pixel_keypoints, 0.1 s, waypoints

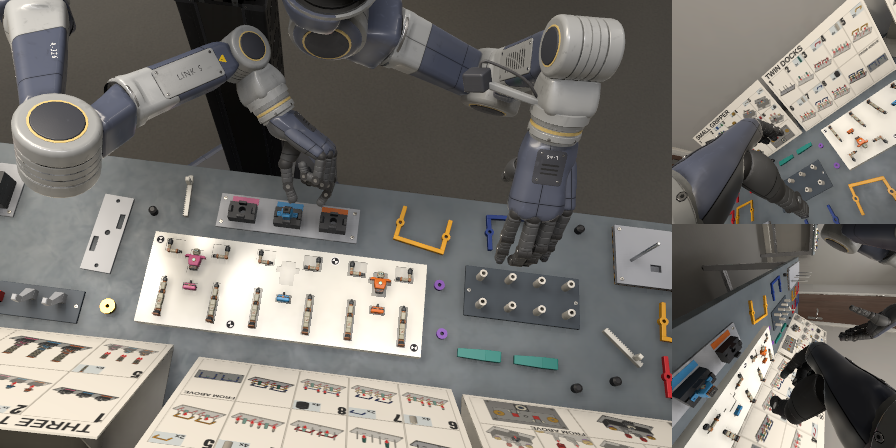R -46 -43 938, -10 94 33, 99 12 -3, 17, tips 15 24 124, 15 69 126, 6 44 74, -10 41 66, -22 40 60. L 227 -12 786, -3 35 94, 12 -93 35, 96, tips 15 12 123, 21 -106 124, 4 -106 125, -13 -107 122, -28 -104 102. Base. Camera 1006, 2 -35 -93

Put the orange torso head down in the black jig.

R493359455475471465496474466t500500500i500500500m500500499r500500500l500500500 L699427500669427500667546500 B500500500
